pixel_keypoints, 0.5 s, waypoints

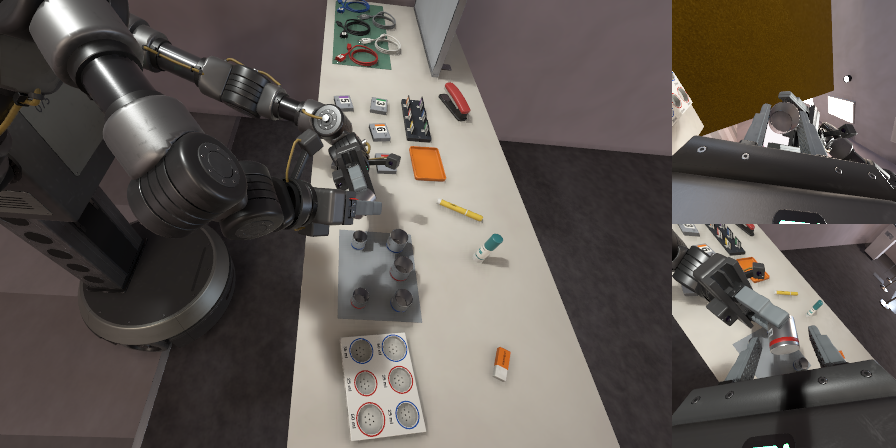R 34 -30 523, 67 -2 74, 74 13 -66, 66. L 48 -45 538, 9 56 -83, -33 -76 -55, 37. Camera 644, 9 -56 -83

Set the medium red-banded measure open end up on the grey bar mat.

R449465437 L517417500523444505530476496
